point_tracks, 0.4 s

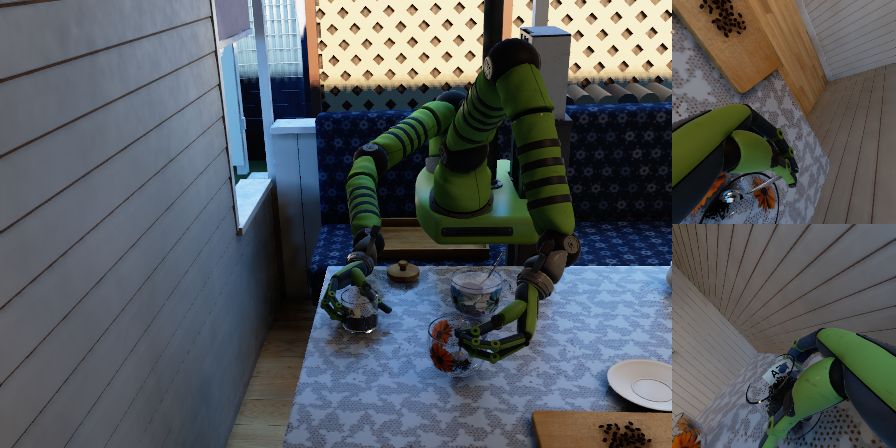R 60 183 1380, 35 60 -72, -93 10 -37, 83, tips 14 -10 144, 24 88 144, 6 89 145. L 222 191 1128, -96 27 -7, -28 -86 43, 0, tips 15 -36 146, 24 -47 144, 6 -50 144. Camera 724, -5 -93 -37
0: (343.3, 272.3, 1.466)
1: (385.6, 306.3, 1.399)
2: (340.9, 313.4, 1.361)
3: (0.014, -0.010, 0.144)
4: (0.024, 0.088, 0.144)
5: (0.006, 0.089, 0.145)
10: (529.4, 314.3, 1.137)
11: (461.9, 328.8, 1.132)
12: (466.1, 339.6, 1.124)
13: (0.015, -0.036, 0.146)
14: (0.024, -0.047, 0.144)
15: (0.006, -0.050, 0.144)

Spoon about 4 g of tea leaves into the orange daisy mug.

0: (343.3, 272.5, 1.467)
1: (382.4, 307.1, 1.397)
2: (344.0, 313.2, 1.365)
3: (0.015, 0.020, 0.149)
4: (0.021, 0.062, 0.140)
5: (0.006, 0.071, 0.141)
10: (529.2, 316.2, 1.138)
11: (461.8, 330.8, 1.134)
12: (466.0, 341.7, 1.126)
13: (0.019, -0.054, 0.144)
14: (0.020, -0.035, 0.138)
15: (0.005, -0.043, 0.140)
